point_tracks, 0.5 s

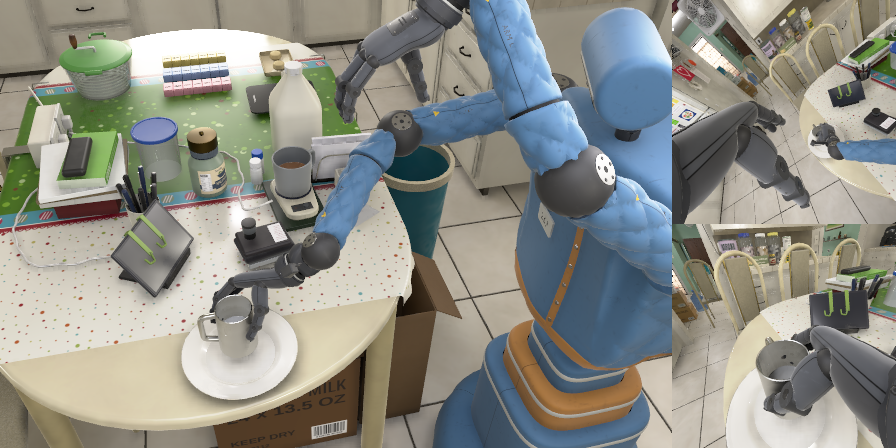R -193 190 1180, -36 93 8, -85 -36 38, 63, tips 18 6 124, 27 84 125, 6 88 125, -16 84 121. L 68 -179 888, -1 75 66, 98 -14 17, 96, tips 17 13 122, 29 -106 123, 6 -107 125, -18 -107 121. Camera 1025, 0 -75 -66
0: (255.5, 264.5, 1.170)
1: (251.1, 332.2, 1.164)
2: (216.5, 313.9, 1.195)
3: (0.018, 0.006, 0.124)
4: (0.027, 0.084, 0.125)
5: (0.006, 0.088, 0.125)
6: (-0.016, 0.084, 0.121)
10: (387.9, 16.4, 0.809)
11: (421.1, 93.4, 0.898)
12: (343.1, 102.1, 0.878)
13: (0.017, 0.013, 0.122)
14: (0.029, -0.106, 0.123)
15: (0.006, -0.107, 0.125)
16: (-0.018, -0.107, 0.121)

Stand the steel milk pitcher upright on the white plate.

0: (258.2, 272.2, 1.184)
1: (250.7, 337.6, 1.179)
2: (222.2, 322.5, 1.205)
3: (0.022, 0.044, 0.117)
4: (0.025, 0.063, 0.122)
5: (0.006, 0.074, 0.123)
6: (-0.016, 0.079, 0.121)
10: (387.9, 16.3, 0.808)
11: (421.1, 93.3, 0.898)
12: (343.1, 102.0, 0.878)
